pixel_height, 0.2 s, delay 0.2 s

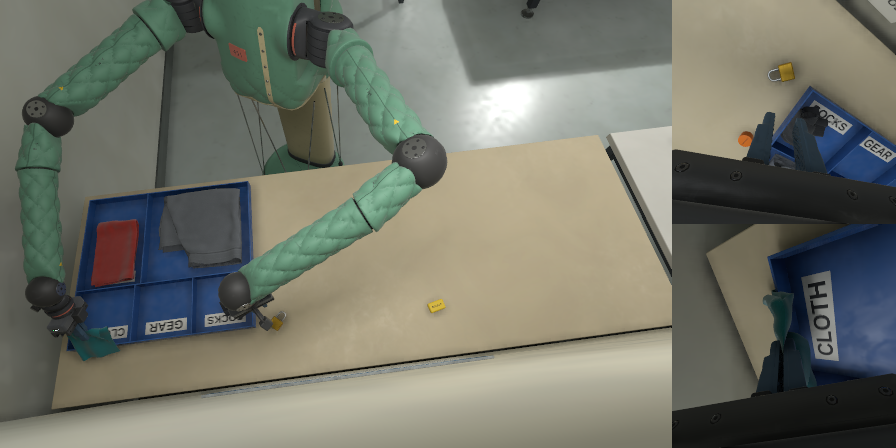R -814 1137 91, 6 87 -50, -10 50 86, 3. L -245 1014 160, 0 100 0, -89 0 -46, 22. Base. Camera 1237, -2 93 37, 100 2 0

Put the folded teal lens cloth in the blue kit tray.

R090324078496499499497 L258305223 B500500500
